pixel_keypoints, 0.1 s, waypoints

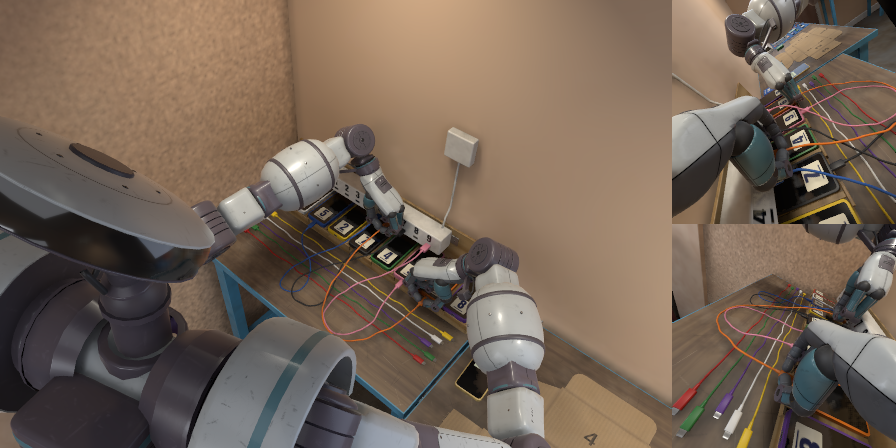R 215 194 1386, -10 74 66, -74 -50 44, 0, tips 26 45 134, 27 70 136, 9 56 80. L 123 16 1470, 2 70 71, -75 -46 48, 0, tips 25 -46 134, 28 -65 136, 9 -54 88. Base. Camera 1177, -1 -69 -72

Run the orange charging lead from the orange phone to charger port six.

R598561502591614502585607502t502521487i505479486m500499502 L549457502544505502550510502t500496498i501504498m500500500 B500499500
